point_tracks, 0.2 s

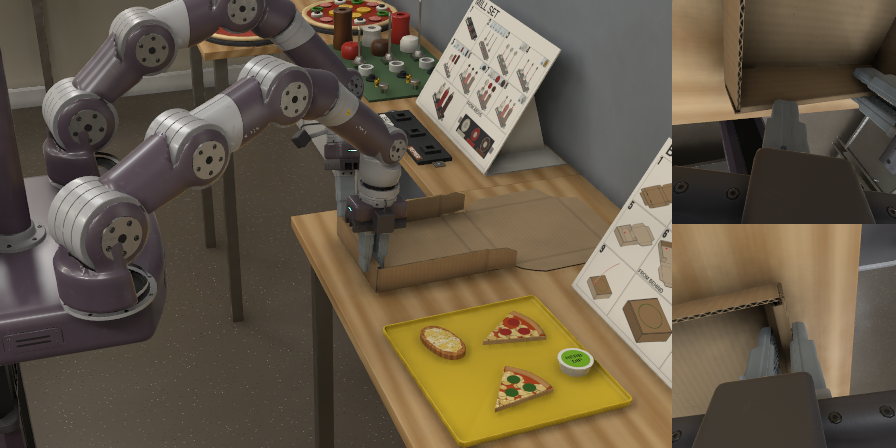R 62 66 1762, -7 89 45, -94 9 -32, 16. L 18 -26 1847, 3 100 7, 30 6 -95, 0. Base. Camera 1896, -1 -87 -49
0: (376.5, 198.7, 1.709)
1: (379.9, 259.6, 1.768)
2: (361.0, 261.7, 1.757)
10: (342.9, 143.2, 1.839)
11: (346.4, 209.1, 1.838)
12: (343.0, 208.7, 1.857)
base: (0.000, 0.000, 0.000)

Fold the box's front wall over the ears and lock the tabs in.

0: (377.3, 198.1, 1.708)
1: (377.6, 259.3, 1.766)
2: (361.8, 260.8, 1.756)
10: (343.0, 143.3, 1.839)
11: (346.5, 209.3, 1.838)
12: (343.1, 208.8, 1.857)
